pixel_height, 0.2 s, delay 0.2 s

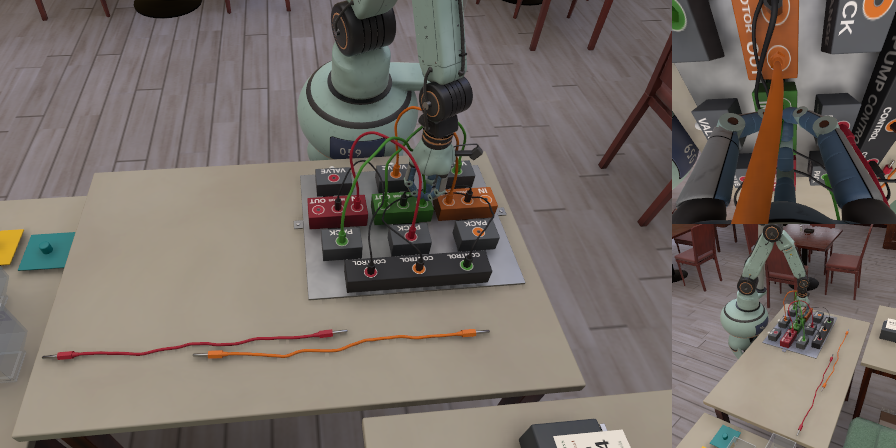R 208 799 771, 0 100 -1, -46 -1 -89, 4, tips 0 -13 146, 7 2 147, -7 7 145. Base. Camera 884, 1 76 65, 100 -1 0

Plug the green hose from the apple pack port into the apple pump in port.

R422196068501500500496t500505498i491496496m506494498
